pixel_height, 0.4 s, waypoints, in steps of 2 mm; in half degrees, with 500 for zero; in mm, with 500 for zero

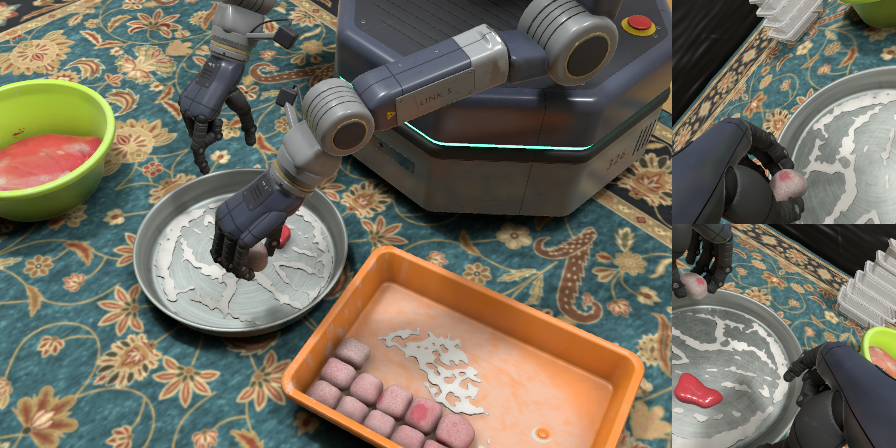R -159 785 849, 14 98 -15, -71 0 -71, 49, tips 15 2 125, 15 89 125, 6 44 74, -10 40 66, -22 39 60. L -108 785 655, 0 100 0, 93 0 37, 26, tips 15 -25 124, 21 -66 125, 4 -66 125, -12 -60 122, -28 -62 109. Camera 897, 0 74 67, 100 0 0

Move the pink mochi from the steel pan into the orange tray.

R225151056500500500486t500510500i500490500m500500500r500500501l500500500 L322269059500483499497t500498500i500500501m500499500r500499500l500500500
